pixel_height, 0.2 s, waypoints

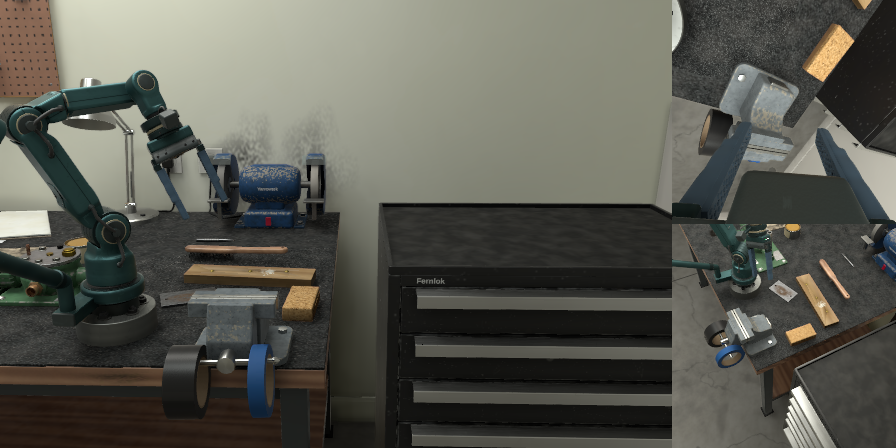R -243 261 1026, 43 90 -11, 85 -35 40, 64. Camera 511, 0 28 96, 100 0 0

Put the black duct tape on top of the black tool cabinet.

R202210244516545492500
